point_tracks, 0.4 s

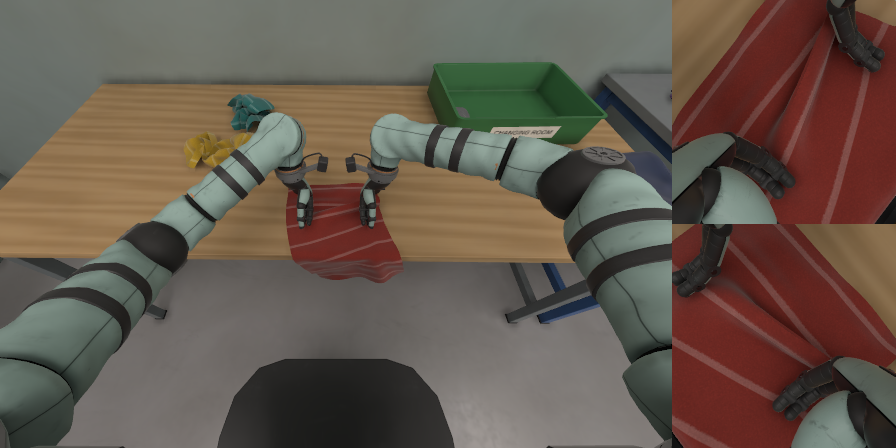R 76 -4 600, -1 99 14, -13 -14 98, 37, tips 12 15 104, 18 64 106, 3 67 106. L -74 -4 594, 1 99 14, -13 14 -98, 36, tips 13 -15 105, 18 -64 106, 3 -64 105. Base. Head 0 48. Camera 534, 0 -55 -84
0: (368.8, 169.5, 0.583)
1: (370.4, 223.0, 0.572)
2: (364.2, 219.7, 0.628)
3: (0.012, 0.015, 0.104)
4: (0.018, 0.064, 0.106)
5: (0.003, 0.067, 0.106)
10: (302.3, 169.1, 0.577)
11: (300.4, 223.0, 0.567)
12: (306.3, 219.8, 0.622)
13: (0.013, -0.015, 0.105)
14: (0.018, -0.064, 0.106)
15: (0.003, -0.064, 0.105)
base: (0.000, 0.000, 0.000)
head: (-0.001, 0.839)

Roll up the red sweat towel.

0: (370.0, 157.5, 0.536)
1: (369.8, 215.3, 0.557)
2: (363.4, 206.6, 0.609)
5: (0.003, 0.065, 0.105)
10: (301.0, 157.1, 0.534)
11: (301.3, 215.0, 0.557)
12: (307.5, 206.3, 0.607)
head: (-0.002, 0.839)
